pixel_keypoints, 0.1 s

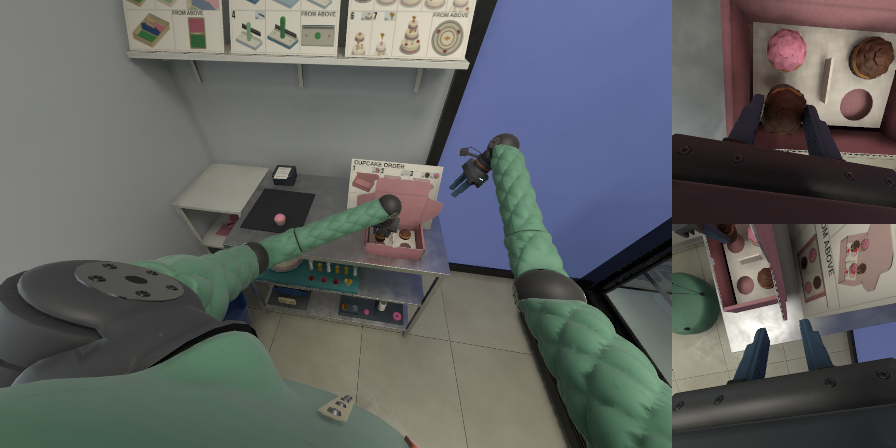R 469 -134 907, -42 58 70, 16 -71 69, 35. L 197 39 992, 5 48 88, 95 25 -19, 45. Base. Head 30 46. Camera 840, 0 -69 -72

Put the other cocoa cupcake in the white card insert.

R642414500 L547496516549519515538514513 B500500500 E500500
